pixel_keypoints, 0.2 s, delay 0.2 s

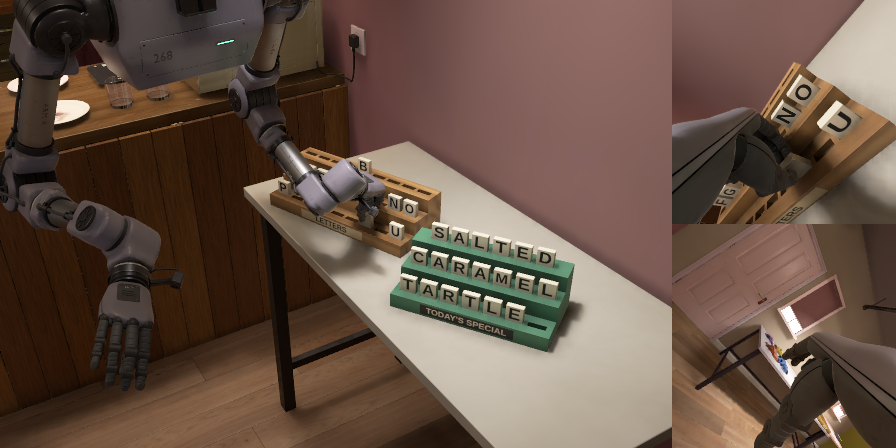R -310 225 1103, -14 99 -9, 37 -3 -93, 96, tips 15 -12 123, 26 105 124, 5 106 125, -16 106 122, -40 102 103. L 73 -26 1767, -11 61 79, -63 57 -53, 16, tips 15 -31 125, 22 -62 125, 5 -62 125, -11 -40 66, -27 -37 59. Base. Camera 965, -4 -85 -52

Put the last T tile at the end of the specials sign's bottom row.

R307604500t500500500 L537436501526490502533479500t500495500i500504500m500503500r500500500l500500499 B500500500
